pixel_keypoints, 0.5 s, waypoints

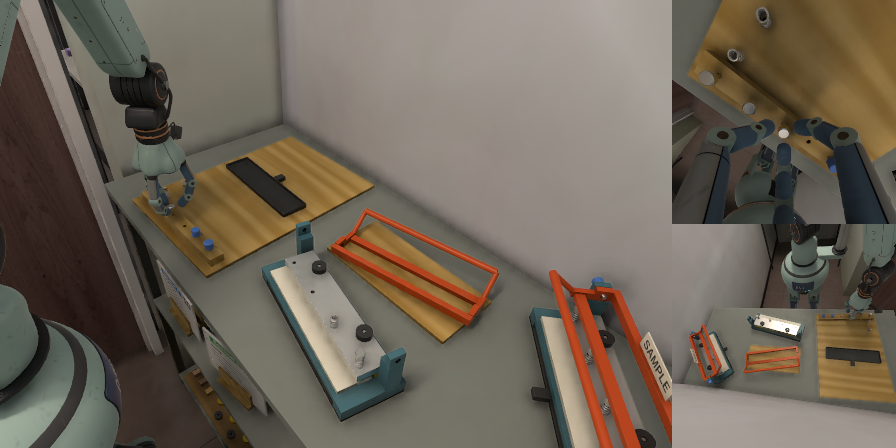R -340 -43 926, -3 78 63, 80 39 -45, 26, tips 0 -21 146, 18 11 146, -18 10 146. Base. Camera 614, 3 -78 -63

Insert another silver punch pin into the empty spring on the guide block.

R322394504329465502341475505t500505500i496498500m504498500 B500500500
